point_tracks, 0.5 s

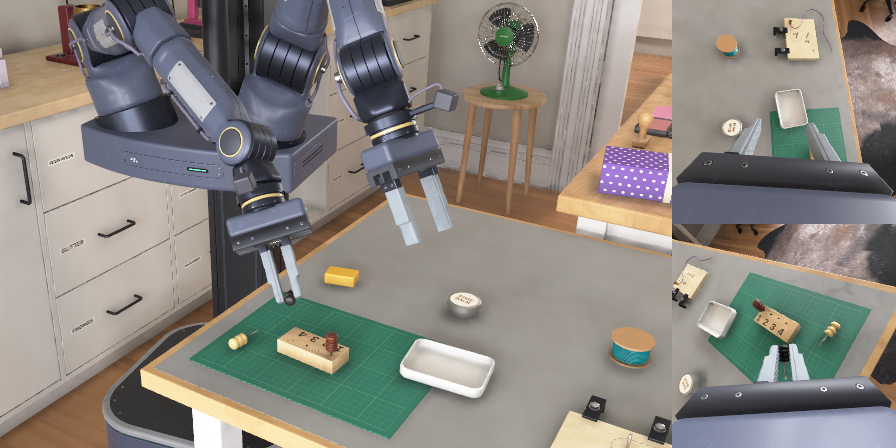R -67 94 1087, 28 94 -21, -96 29 2, 15. L 119 5 1014, 33 94 2, -64 24 -73, 64. Camera 1376, 2 -91 -41
0: (264.5, 210.5, 1.113)
1: (298.9, 287.3, 1.087)
2: (275.2, 294.5, 1.087)
10: (396.0, 139.6, 1.012)
11: (408.3, 235.1, 0.983)
12: (444.0, 219.3, 1.045)

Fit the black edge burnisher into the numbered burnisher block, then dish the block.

0: (211.2, 210.5, 1.104)
1: (268.0, 262.5, 1.055)
2: (256.3, 271.7, 1.051)
10: (395.6, 139.8, 1.012)
11: (407.9, 235.2, 0.983)
12: (443.6, 219.5, 1.045)
